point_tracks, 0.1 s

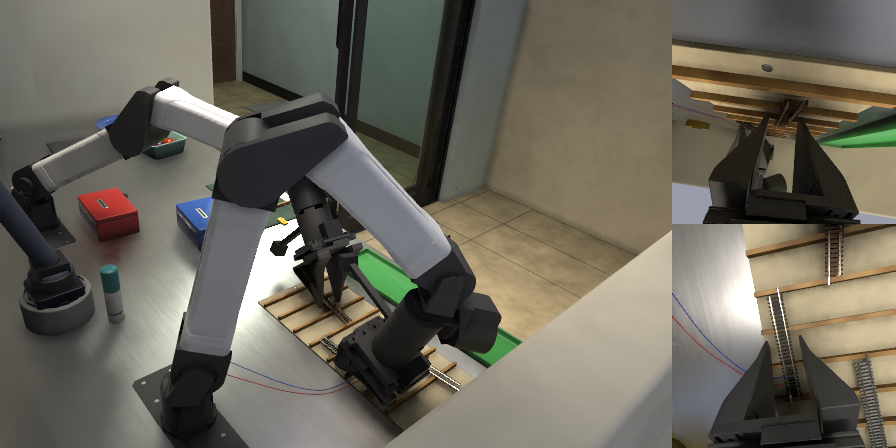R 17 192 795, -33 64 69, 73 -29 62, 33. L -14 124 909, 32 94 -13, 83 -21 51, 32. Camera 574, 7 -87 -49
0: (378.5, 310.9, 0.712)
1: (333.4, 362.6, 0.778)
2: (359.5, 346.9, 0.811)
10: (304.2, 229.7, 0.924)
11: (339.5, 293.0, 0.922)
12: (313.3, 301.9, 0.896)

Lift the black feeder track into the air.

0: (378.4, 311.1, 0.712)
1: (333.3, 362.7, 0.779)
2: (359.5, 347.0, 0.811)
10: (303.9, 230.4, 0.925)
11: (339.0, 293.7, 0.923)
12: (312.9, 302.5, 0.897)
